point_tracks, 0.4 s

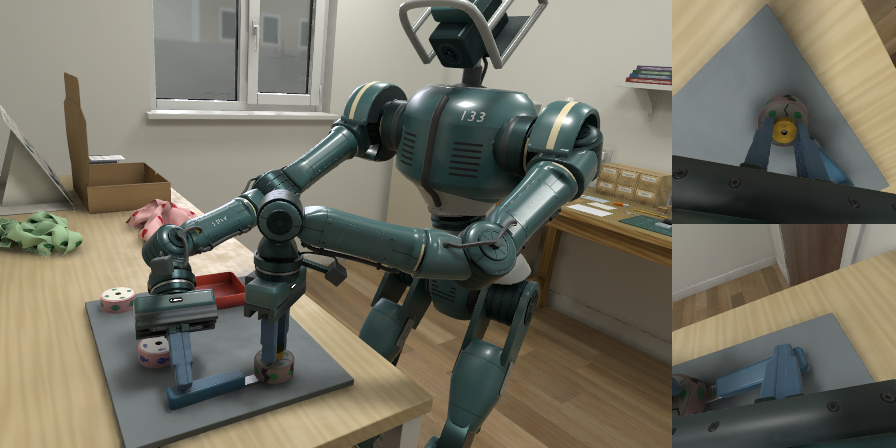R -207 210 678, 27 83 -49, -91 6 -41, 0. L -93 186 747, -8 95 30, -33 26 -91, 24. Base. Camera 1272, 8 -95 -31
0: (173.0, 298.0, 0.737)
1: (190.5, 376.0, 0.682)
2: (175.2, 378.7, 0.674)
10: (276.8, 273.3, 0.711)
11: (266.7, 354.1, 0.727)
12: (279.8, 339.8, 0.767)
base: (0.000, 0.000, 0.000)

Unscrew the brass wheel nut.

0: (173.5, 302.1, 0.740)
1: (190.9, 380.6, 0.687)
2: (175.8, 383.3, 0.678)
10: (276.9, 273.9, 0.711)
11: (264.9, 356.6, 0.723)
12: (281.4, 338.6, 0.773)
